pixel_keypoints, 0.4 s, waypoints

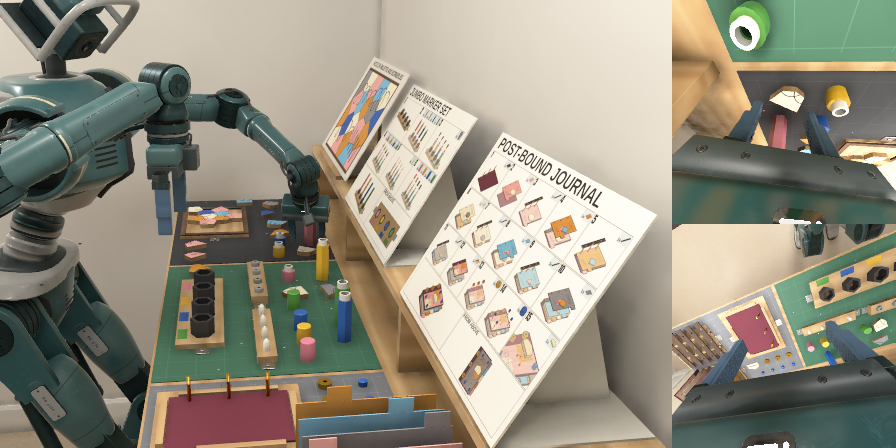R -260 -14 1177, -1 95 31, -1 -31 95, 110. L -70 32 1822, 1 74 68, -99 -6 9, 59. Base. Camera 652, 2 -95 -31

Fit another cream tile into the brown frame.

R333376500 L469466501455520501487523501 B500500500
